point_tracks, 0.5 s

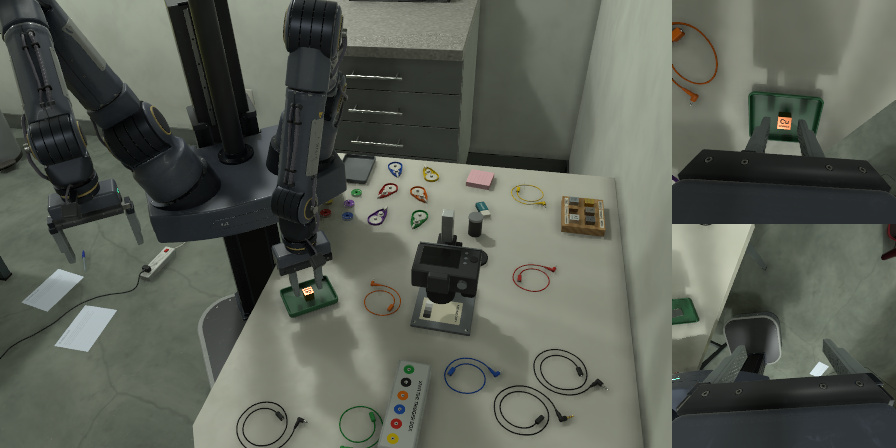R -419 40 1065, 8 77 64, -94 28 -21, 110. L -60 131 1241, 8 76 64, -93 29 -23, 39. Base. Camera 923, -8 -77 -64
0: (80.2, 191.9, 0.989)
1: (140.2, 234.8, 1.079)
2: (67.0, 255.2, 1.052)
10: (299.7, 243.1, 1.165)
11: (293.4, 289.6, 1.235)
12: (319.4, 280.9, 1.248)
base: (0.000, 0.000, 0.000)

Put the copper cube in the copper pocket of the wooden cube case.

0: (80.2, 191.8, 0.989)
1: (140.2, 234.7, 1.079)
2: (67.0, 255.0, 1.052)
10: (299.7, 246.3, 1.170)
11: (302.1, 289.6, 1.245)
12: (310.9, 286.6, 1.249)
base: (0.000, 0.000, -0.001)
